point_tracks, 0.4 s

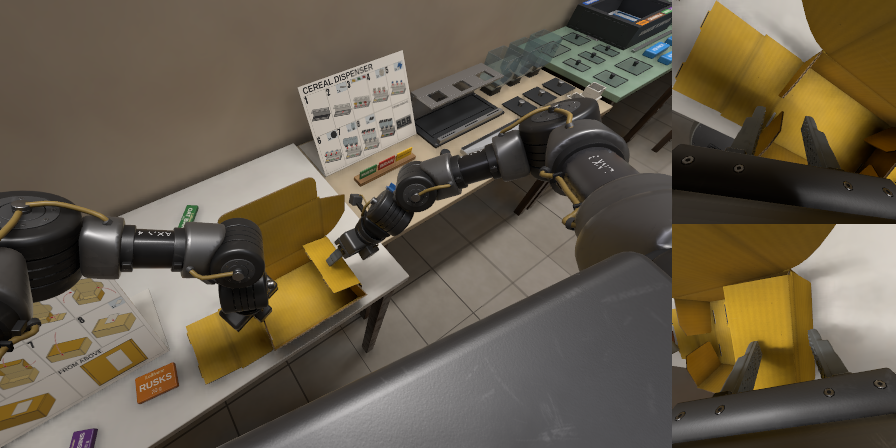R 12 81 805, -47 50 73, 71 -27 65, 57. L -183 187 711, -16 39 90, 62 -67 40, 45. Base. Camera 801, 0 -58 -81
0: (365.7, 232.6, 0.717)
1: (328.6, 260.7, 0.780)
2: (350.1, 250.3, 0.830)
10: (247.9, 297.2, 0.603)
11: (262.8, 296.0, 0.725)
12: (241.5, 318.8, 0.698)
base: (0.000, 0.000, 0.000)

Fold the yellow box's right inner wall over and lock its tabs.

0: (365.4, 233.7, 0.720)
1: (329.0, 261.8, 0.783)
2: (350.4, 251.3, 0.833)
10: (242.2, 281.7, 0.613)
11: (251.0, 277.6, 0.746)
12: (250.7, 330.7, 0.681)
